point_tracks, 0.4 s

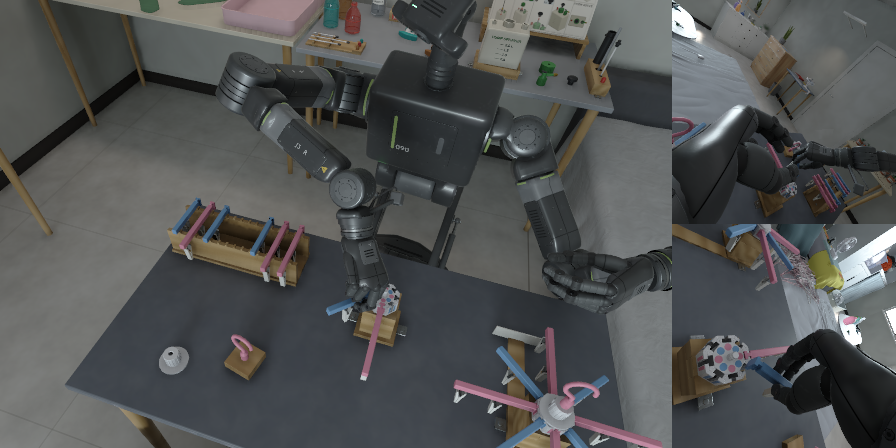R 46 145 837, -25 74 63, 48 66 -58, 7, tips 15 35 124, 24 56 126, 6 56 125, -10 43 56, -22 42 51. L 352 68 690, -87 -25 42, 47 -62 63, 23, tips 15 -28 124, 23 -66 125, 6 -66 125, -10 -40 66, -21 -39 59. Base. Camera 861, 6 -68 -73
0: (377.4, 255.0, 0.761)
1: (355.0, 292.2, 0.845)
2: (362.0, 302.5, 0.829)
3: (0.015, 0.035, 0.124)
4: (0.024, 0.056, 0.126)
5: (0.006, 0.056, 0.125)
6: (-0.010, 0.043, 0.056)
7: (-0.022, 0.042, 0.051)
10: (641.7, 288.7, 0.639)
11: (556.2, 256.6, 0.703)
12: (552.1, 274.8, 0.676)
13: (0.015, -0.028, 0.124)
14: (0.023, -0.066, 0.125)
15: (0.006, -0.066, 0.125)
16: (-0.010, -0.040, 0.066)
17: (-0.021, -0.039, 0.059)
base: (0.000, 0.000, 0.000)

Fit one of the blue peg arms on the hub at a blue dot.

0: (377.3, 257.0, 0.766)
1: (355.9, 295.1, 0.847)
2: (361.1, 302.8, 0.836)
3: (0.017, 0.054, 0.117)
4: (0.022, 0.045, 0.122)
5: (0.005, 0.046, 0.120)
6: (-0.010, 0.044, 0.055)
10: (642.1, 288.9, 0.639)
11: (556.5, 256.8, 0.703)
12: (552.4, 275.0, 0.676)
